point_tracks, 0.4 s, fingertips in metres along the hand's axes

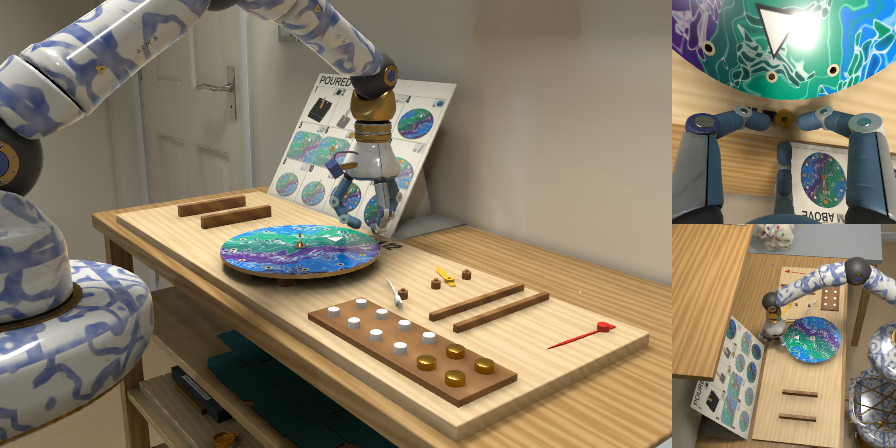R 59 8 1112, 0 96 27, -28 -26 92, 33, tips 0 -25 132, 21 12 132, -21 12 132. Base. Camera 355, -1 -96 -28
0: (371.5, 156.9, 1.079)
1: (375.6, 232.4, 1.087)
2: (365.2, 223.9, 1.136)
3 thumb: (0.000, -0.025, 0.132)
4 index: (0.021, 0.012, 0.132)
5 middle: (-0.021, 0.012, 0.132)
base: (0.000, 0.000, 0.000)

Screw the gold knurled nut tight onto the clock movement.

0: (371.2, 170.3, 1.085)
1: (375.4, 245.4, 1.093)
2: (365.2, 236.3, 1.142)
4 index: (0.022, 0.012, 0.132)
5 middle: (-0.021, 0.013, 0.132)
